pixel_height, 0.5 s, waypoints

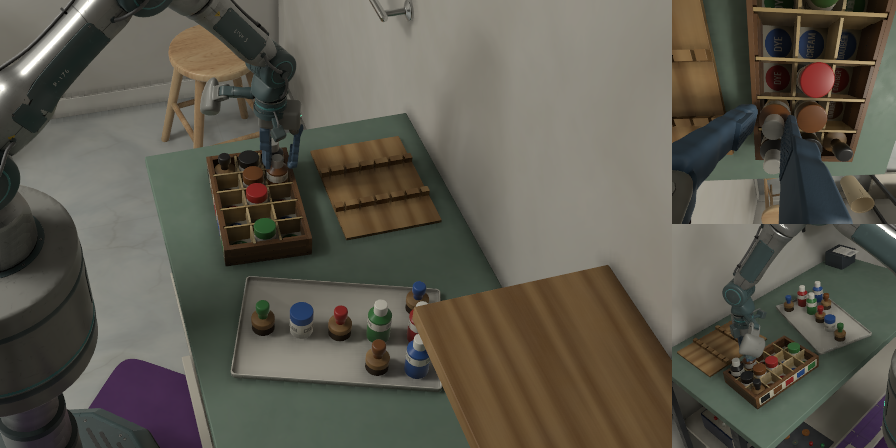R -88 1340 1487, -1 100 0, -100 -1 4, 34. Base. Camera 1432, 3 72 70, 100 -4 0

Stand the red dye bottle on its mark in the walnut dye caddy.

R270150120500500500500 B500500500
